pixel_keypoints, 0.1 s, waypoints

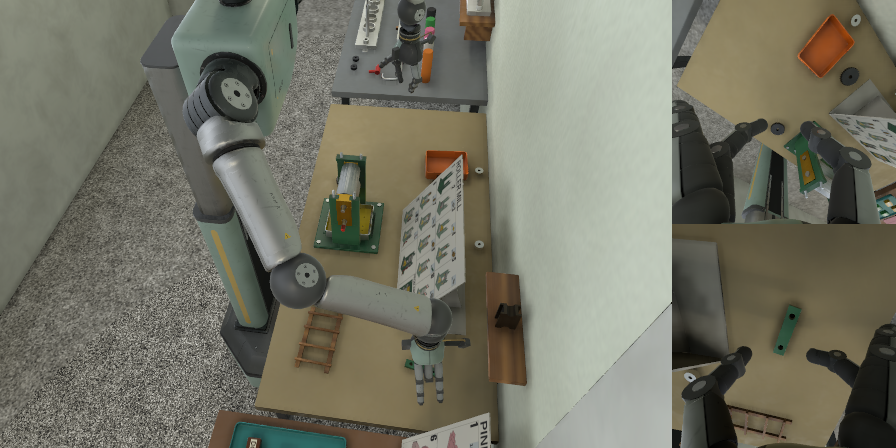R 219 333 1259, 9 53 84, 5 84 -54, 61, tips 0 -47 145, 23 100 131, 0 32 133, -23 103 129. L 213 -429 1543, 4 62 78, 49 66 -56, 38, tips 0 29 145, 23 -100 131, 0 -27 147, -23 -103 129. Base. Camera 1277, -5 -62 -78

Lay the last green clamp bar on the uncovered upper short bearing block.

R590670504587678499587716505t500509490i500503497m500491497r500500500 L571236500573294502564282499t500500500i500497497m500500500r500499500 B500500500
